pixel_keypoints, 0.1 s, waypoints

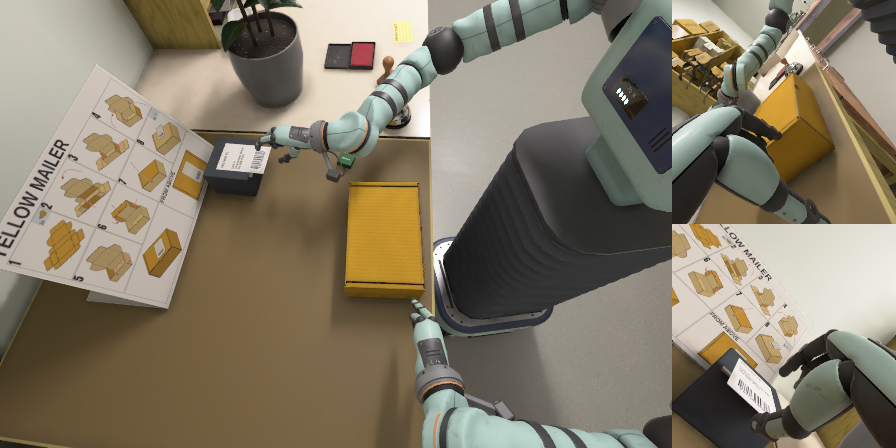R -145 -157 727, -61 25 75, -78 -37 -50, 29, tips 13 10 105, 13 68 105, 5 37 63. L 146 184 568, 2 14 99, 16 98 -14, 60, tips 13 11 103, 13 -88 104, 5 -37 62. Base. Camera 680, -7 -43 -90

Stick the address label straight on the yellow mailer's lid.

R454368539436408530420396538t500507500i500493500m499500500 L602679502587694501577619502t500500500i500498499m501500501 B500500500
